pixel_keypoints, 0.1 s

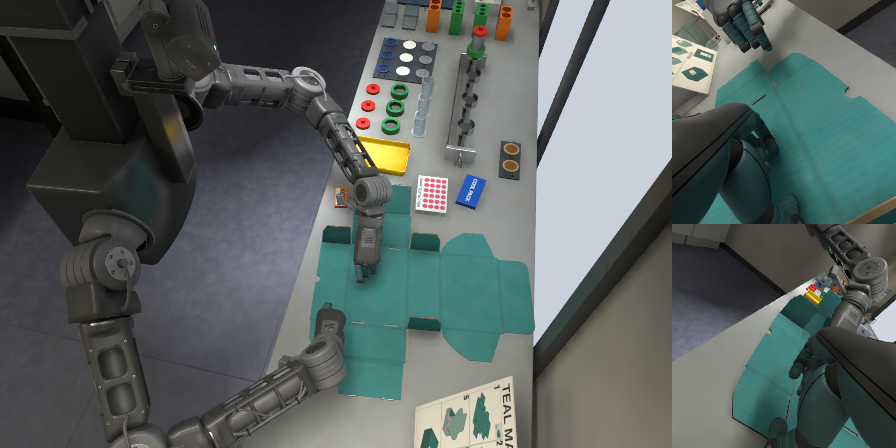R -20 257 1214, 4 44 90, 10 -90 43, 31, tips 16 15 107, 16 78 108, 6 44 74, -10 40 66. L 68 117 1365, 3 58 81, 11 -81 57, 30, tips 16 -15 107, 16 -78 107, 6 -44 74, -10 -40 66. Base. Camera 1178, -2 -58 -81

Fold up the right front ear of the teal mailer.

R487653525489686524492659521t500500500i500500500m500500500r500500500 L525531508525554508523582505t497501501i499499502m500500500r501500500
